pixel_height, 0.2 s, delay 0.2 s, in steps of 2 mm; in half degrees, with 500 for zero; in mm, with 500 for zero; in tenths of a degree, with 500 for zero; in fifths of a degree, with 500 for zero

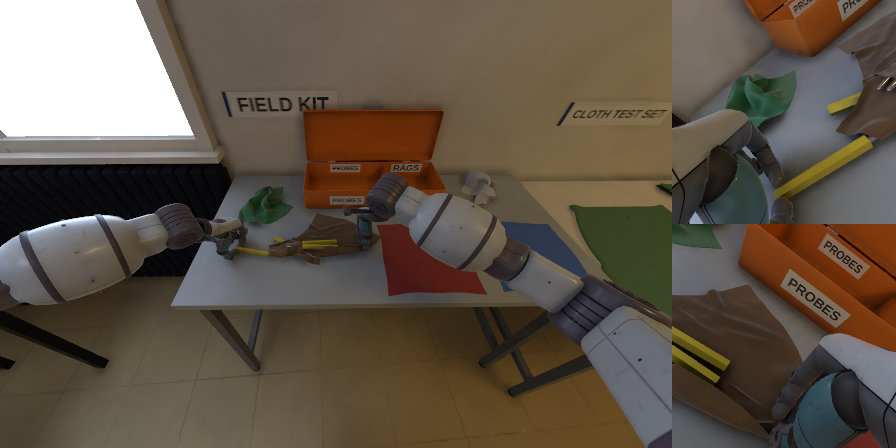R 96 605 517, 1 97 -24, -9 24 97, 6, tips 21 45 153, 30 71 155, 6 71 154. L -326 629 506, 0 100 -1, -21 -1 -98, 3, tips 24 -41 134, 27 -72 135, 9 -56 78. Base. Head 0 45. Camera 1448, 0 71 71, 100 0 0

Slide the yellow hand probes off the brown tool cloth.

R364242420500500500502t500500501i500504501m500500501 L234249409500500500497t501496499i501504498m500500500 B500500500
